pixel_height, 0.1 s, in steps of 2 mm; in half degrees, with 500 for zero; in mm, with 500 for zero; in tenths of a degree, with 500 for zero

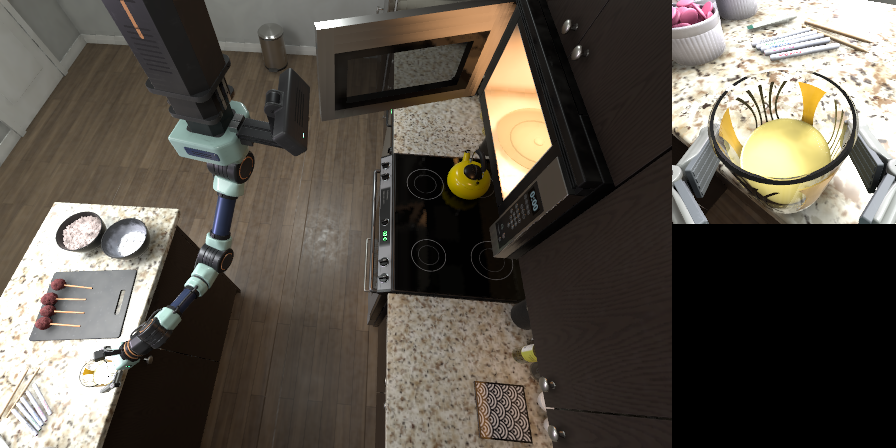R -743 1108 38, -80 34 -49, -52 0 85, 96. Base. Camera 2277, 0 89 46, 100 0 0

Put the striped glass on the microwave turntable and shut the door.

R097374584500500500460 B500500500
